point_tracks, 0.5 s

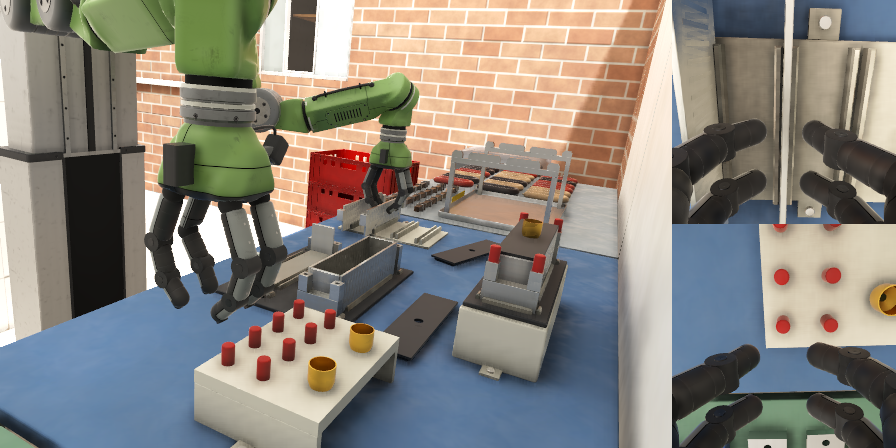R -108 61 449, -8 96 26, 87 20 -44, 28, tips 18 -22 146, 18 22 147, -18 22 147, -18 -23 147. L 116 -44 1182, -8 96 27, 88 20 -44, 21, tips 18 18 146, 18 -19 146, -18 -19 147, -18 19 146. Base. Camera 325, 8 -96 -27
0: (216.6, 157.0, 0.417)
1: (193.3, 284.5, 0.460)
2: (235.0, 298.4, 0.438)
3: (0.018, -0.022, 0.146)
4: (0.018, 0.022, 0.147)
5: (-0.018, 0.022, 0.147)
6: (-0.018, -0.023, 0.147)
10: (390.1, 153.1, 1.149)
11: (392.6, 205.8, 1.173)
12: (376.5, 202.6, 1.191)
13: (0.018, 0.018, 0.146)
14: (0.018, -0.019, 0.146)
15: (-0.018, -0.019, 0.147)
16: (-0.018, 0.019, 0.146)
base: (0.000, 0.000, 0.000)

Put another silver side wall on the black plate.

0: (216.4, 157.1, 0.417)
1: (193.2, 284.7, 0.459)
2: (234.8, 298.6, 0.438)
4: (0.018, 0.022, 0.146)
6: (-0.018, -0.022, 0.147)
10: (390.1, 153.4, 1.149)
11: (390.0, 205.5, 1.176)
12: (379.1, 203.4, 1.188)
13: (0.018, 0.011, 0.146)
14: (0.018, -0.012, 0.146)
15: (-0.018, -0.010, 0.147)
16: (-0.018, 0.010, 0.146)
